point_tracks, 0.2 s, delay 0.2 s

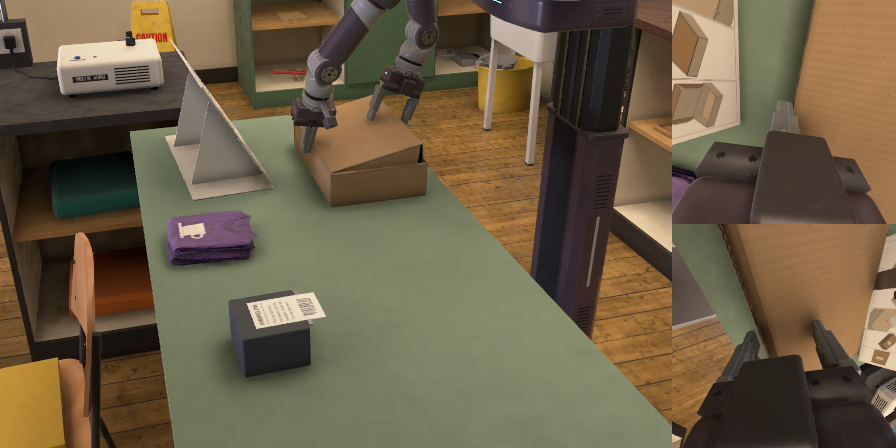R 126 -257 1999, -35 87 35, -90 -21 -38, 78. L -73 -187 1956, -21 74 64, 96 2 29, 0. Base. Camera 815, -1 -89 -47
0: (404.6, 72.5, 1.957)
1: (403.5, 123.3, 2.018)
2: (368.6, 113.1, 1.981)
10: (314.5, 103.5, 1.879)
11: (308.7, 145.2, 1.959)
12: (300.7, 144.8, 1.953)
base: (0.000, 0.000, 0.000)

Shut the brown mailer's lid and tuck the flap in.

0: (405.2, 76.0, 1.962)
1: (404.7, 126.3, 2.023)
2: (369.9, 116.9, 1.987)
10: (314.4, 103.7, 1.879)
11: (308.5, 145.4, 1.959)
12: (300.5, 145.0, 1.954)
